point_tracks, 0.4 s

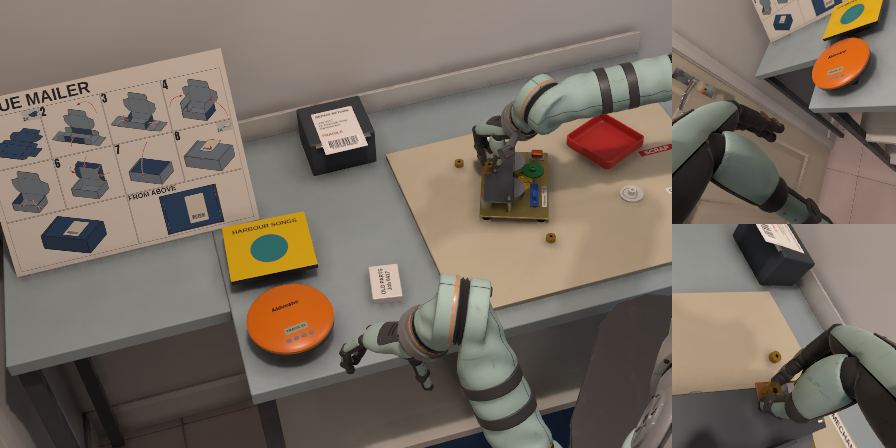R 260 -103 1687, 8 70 71, -61 -53 59, 4, tips 13 27 105, 13 51 107, 5 36 63. L 67 187 1251, 8 70 71, 91 23 -33, 81, tips 13 10 103, 18 -89 104, 3 -89 105. Base. Camera 1222, -8 -70 -71
0: (490.5, 106.6, 1.602)
1: (493.3, 165.6, 1.680)
2: (483.2, 158.5, 1.694)
3: (0.013, 0.027, 0.105)
4: (0.013, 0.051, 0.107)
5: (0.005, 0.036, 0.063)
10: (384.0, 311.1, 1.166)
11: (426.3, 383.0, 1.234)
12: (351.7, 360.5, 1.268)
13: (0.013, 0.010, 0.103)
14: (0.018, -0.089, 0.104)
15: (0.003, -0.089, 0.105)
base: (0.000, 0.000, 0.000)

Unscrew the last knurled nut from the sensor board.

0: (490.8, 107.4, 1.602)
1: (493.7, 164.7, 1.682)
2: (483.7, 160.2, 1.692)
3: (0.014, 0.039, 0.101)
4: (0.015, 0.038, 0.101)
5: (0.005, 0.037, 0.059)
10: (384.0, 311.1, 1.166)
11: (426.2, 382.9, 1.234)
12: (351.7, 360.5, 1.268)
